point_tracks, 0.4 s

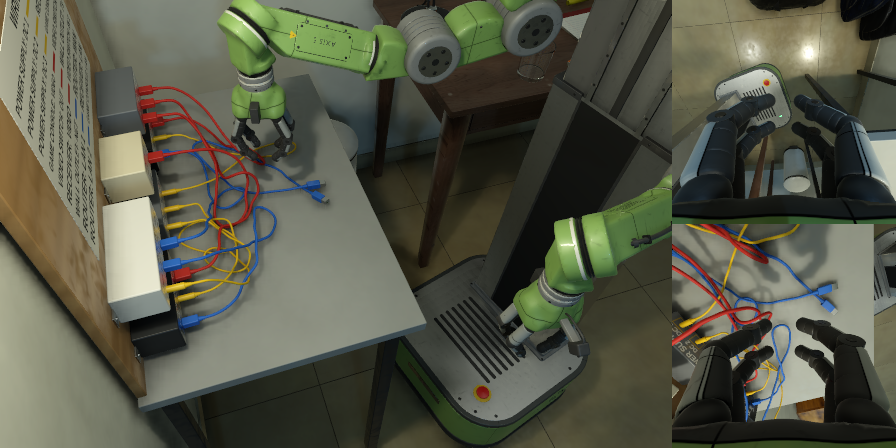R -133 -145 1008, 0 63 78, 100 3 -3, 26, tips 18 -20 147, 18 21 147, -18 21 147, -18 -21 147. L 313 187 867, -1 62 78, -98 15 -13, 20, tips 18 18 147, 18 -18 147, -18 -18 147, -18 18 147. Base. Camera 841, 0 -63 -78
0: (257.6, 95.3, 0.915)
1: (252.7, 146.5, 1.008)
2: (276.7, 147.2, 1.007)
3: (0.018, -0.020, 0.147)
4: (0.018, 0.021, 0.147)
5: (-0.018, 0.021, 0.147)
6: (-0.018, -0.021, 0.147)
10: (550.5, 299.6, 0.773)
11: (515.3, 339.5, 0.864)
12: (537.9, 335.1, 0.869)
13: (0.018, 0.018, 0.147)
14: (0.018, -0.018, 0.147)
15: (-0.018, -0.018, 0.147)
16: (-0.018, 0.018, 0.147)
base: (0.000, 0.000, 0.000)

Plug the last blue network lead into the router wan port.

0: (273.1, 104.0, 0.942)
1: (269.7, 159.2, 1.026)
2: (287.6, 147.6, 1.046)
6: (-0.018, -0.022, 0.147)
10: (550.8, 299.4, 0.773)
11: (515.4, 339.3, 0.864)
12: (538.1, 334.9, 0.869)
13: (0.018, 0.017, 0.147)
15: (-0.018, -0.017, 0.147)
